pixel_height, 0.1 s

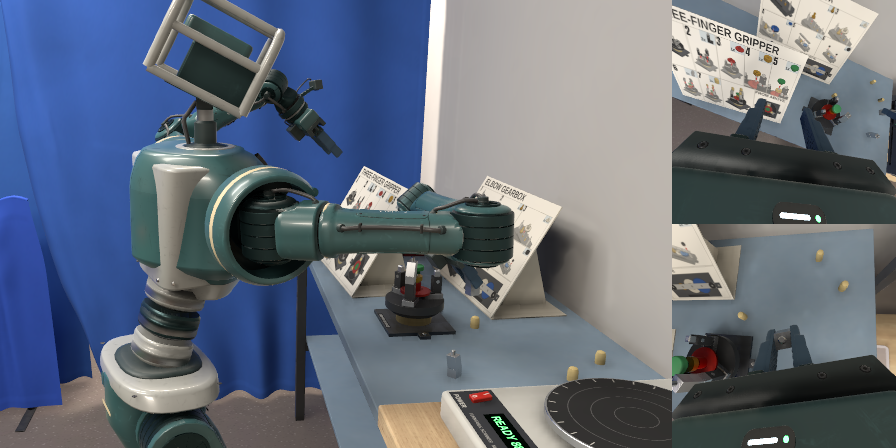R 278 416 1302, 58 77 26, 41 0 -91, 19. L -3 214 1651, 67 70 24, 35 -1 -94, 50. Base. Camera 580, 1 23 97, 100 -3 0

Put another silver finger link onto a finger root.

R458264179500508499482 L331149366500500500500
